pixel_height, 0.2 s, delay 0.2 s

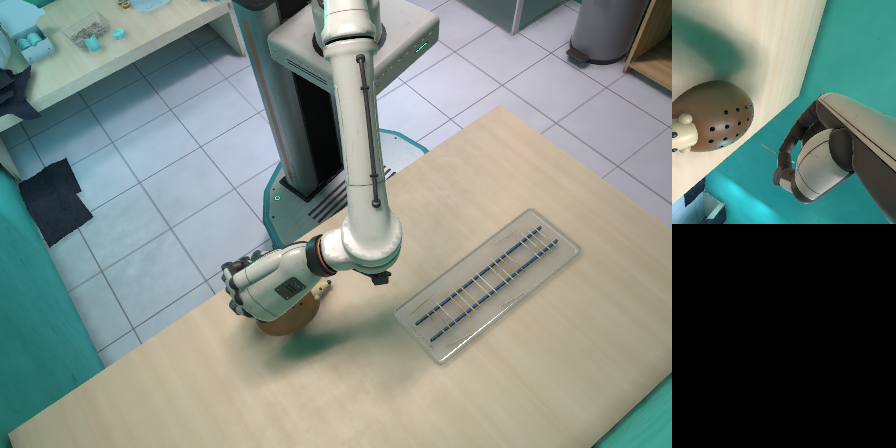R -263 846 462, -66 47 59, -60 16 -79, 0, tips 24 60 155, 27 73 156, 9 64 89, -14 61 80, -31 59 73. Base. Camera 954, -9 83 55, 99 11 0

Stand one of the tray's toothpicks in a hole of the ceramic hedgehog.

R242273106500500500500t501505497i501497499m500498507r500499505l501497504 B500500500
